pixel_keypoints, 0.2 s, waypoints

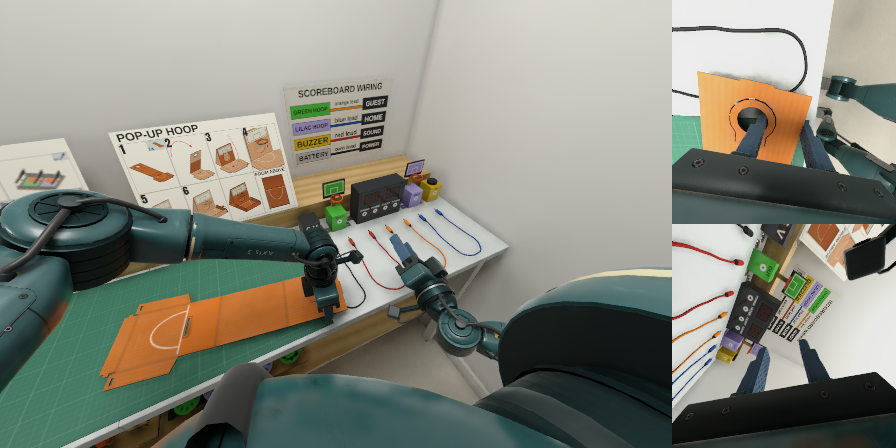R 153 48 527, -24 -65 72, -68 -42 -60, 42. L -24 199 556, 5 74 67, 25 64 -73, 46. Base. Camera 545, 0 -75 -66

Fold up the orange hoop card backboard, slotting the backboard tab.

L480558499491617508486588494 B500500500
